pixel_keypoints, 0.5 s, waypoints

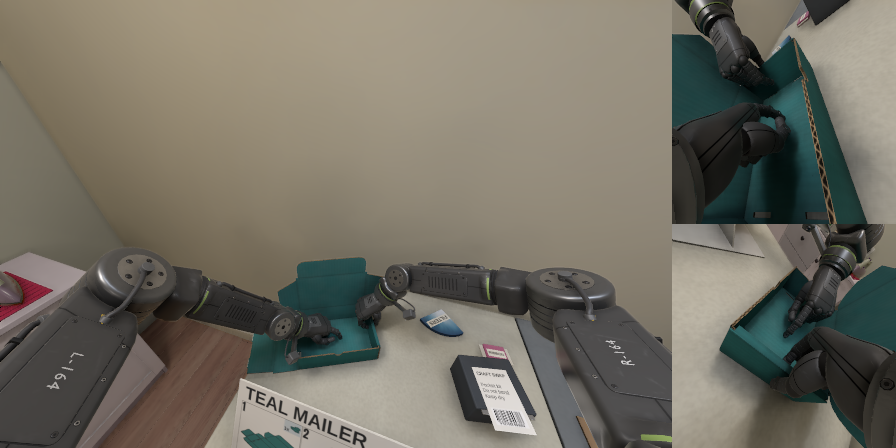R 95 299 658, 12 82 56, -99 14 -1, 3, tips 12 26 105, 14 44 102, 5 39 51, -8 36 47, -19 35 43. L -38 342 648, 6 81 58, -88 31 -35, 0, tips 28 -66 79, 24 -91 102, 5 -34 54, -8 -32 49, -19 -32 46. Base. Camera 1449, 0 -83 -55

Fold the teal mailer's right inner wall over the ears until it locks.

R536615510535653508530654507t501512497i499503501m501499503r500500500l500500500 L481641507482679504488675504t500500500i498521504m500500500r500500500l500500501 B500500500
